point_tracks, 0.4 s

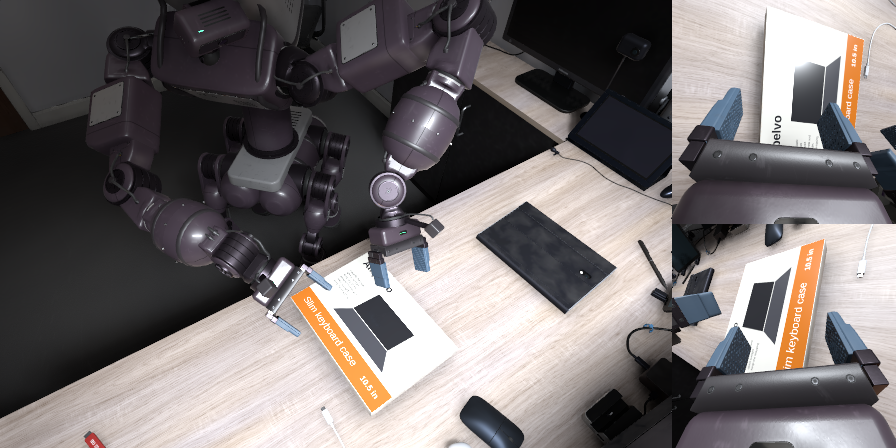R -51 162 821, 80 60 10, -57 79 -23, 94. L 135 99 864, 20 97 16, -85 25 -46, 94. Camera 844, 0 -63 -78
0: (258.1, 270.2, 0.809)
1: (325.3, 282.2, 0.834)
2: (291.2, 331.4, 0.808)
10: (390.7, 214.6, 0.845)
11: (378.9, 280.5, 0.837)
12: (422.4, 263.4, 0.890)

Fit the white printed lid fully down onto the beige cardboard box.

0: (232.2, 240.2, 0.797)
1: (301.2, 253.2, 0.822)
2: (265.9, 302.3, 0.796)
10: (387.5, 175.8, 0.849)
11: (375.8, 241.0, 0.842)
12: (419.2, 226.3, 0.895)
